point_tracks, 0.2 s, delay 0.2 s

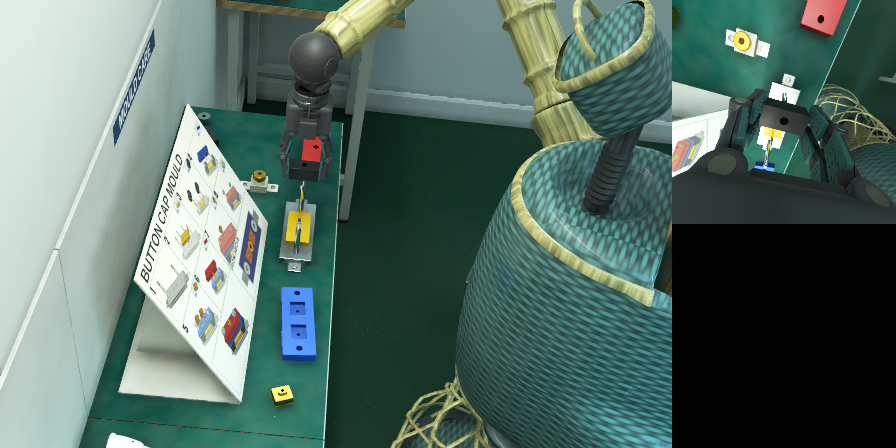R -59 -112 1559, -9 74 67, 99 9 4, 56. Camera 1099, 10 -73 -67
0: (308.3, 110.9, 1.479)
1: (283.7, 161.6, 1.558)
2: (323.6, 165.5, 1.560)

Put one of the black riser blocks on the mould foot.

0: (307.8, 115.0, 1.483)
1: (286.0, 165.2, 1.563)
2: (320.5, 168.5, 1.565)
